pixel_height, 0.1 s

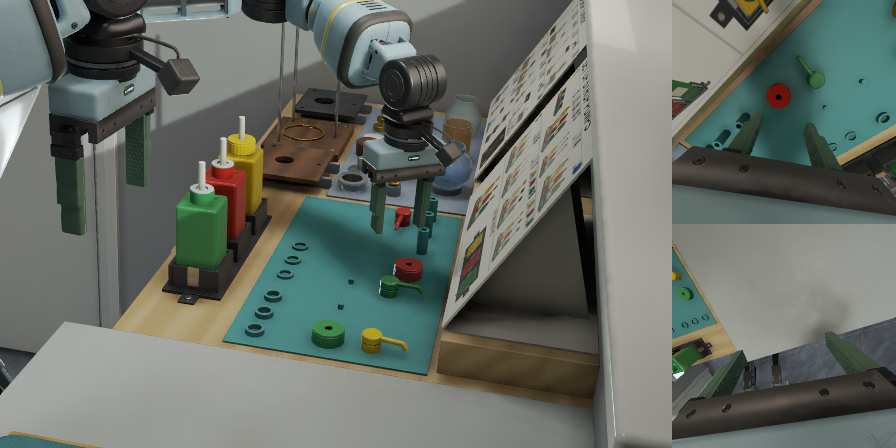R -187 408 894, 0 100 0, -30 -1 -95, 110. L 131 636 1366, 0 100 0, -91 0 -42, 58. Base. Camera 717, 3 43 90, 100 -6 0

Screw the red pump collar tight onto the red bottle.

R106195308500500500500 L408237060500477500500 B500500500
